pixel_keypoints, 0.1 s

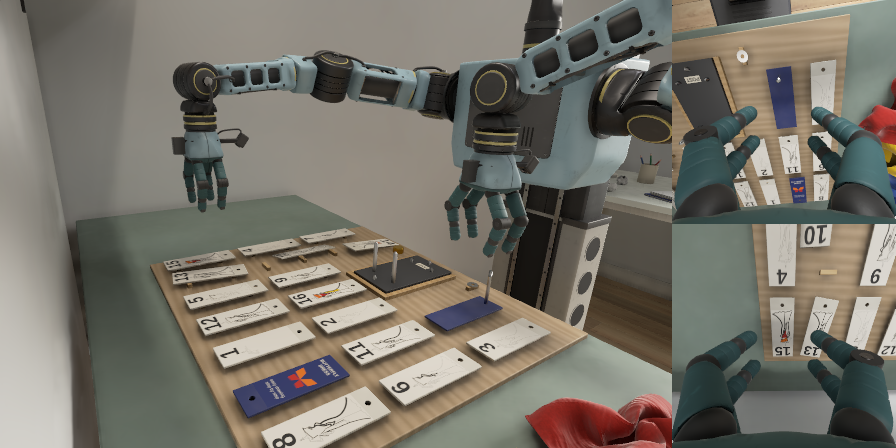R -258 -49 807, -2 95 31, 54 27 -80, 55, tips 19 -36 131, 19 35 131, -19 35 131, -19 -35 131. L 225 22 632, -3 95 30, 42 29 -86, 55, tips 19 36 131, 19 -36 131, -19 -36 131, -19 36 131. Base. Camera 357, 3 -95 -31

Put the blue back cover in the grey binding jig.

R364372501362457504374470499t500500500i500500500m500500500r500500500 L654408509664533511623510509t500500500i500500500m500500500r500500500 B500500500
